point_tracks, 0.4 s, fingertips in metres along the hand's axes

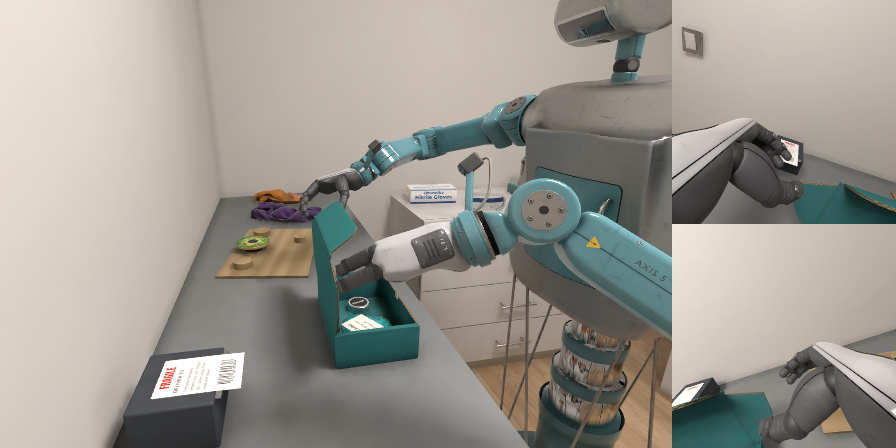R -34 -30 877, -24 78 -58, -95 -8 30, 62, tips 15 8 124, 21 85 125, 4 85 125. L 32 60 511, -50 32 80, 79 -22 58, 32, tips 15 -24 124, 21 -71 126, 4 -71 125. Base. Camera 443, -3 -95 -32
0: (333.2, 172.7, 0.946)
1: (337.5, 211.1, 0.865)
2: (303.5, 208.7, 0.889)
3 thumb: (0.015, 0.008, 0.124)
4 index: (0.021, 0.085, 0.125)
5 middle: (0.004, 0.085, 0.125)
10: (420.8, 242.9, 0.415)
11: (373.2, 262.5, 0.526)
12: (343.7, 273.7, 0.496)
13 thumb: (0.015, -0.024, 0.124)
14 index: (0.021, -0.071, 0.126)
15 middle: (0.004, -0.071, 0.125)
base: (0.000, 0.000, 0.000)

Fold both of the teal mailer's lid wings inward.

0: (331.2, 177.3, 0.938)
1: (332.4, 216.2, 0.859)
2: (303.9, 214.1, 0.879)
3 thumb: (0.015, 0.018, 0.124)
4 index: (0.021, 0.077, 0.125)
5 middle: (0.004, 0.077, 0.125)
10: (413.0, 259.5, 0.428)
11: (368.4, 275.2, 0.539)
12: (339.2, 286.9, 0.509)
13 thumb: (0.015, -0.023, 0.124)
14 index: (0.021, -0.071, 0.125)
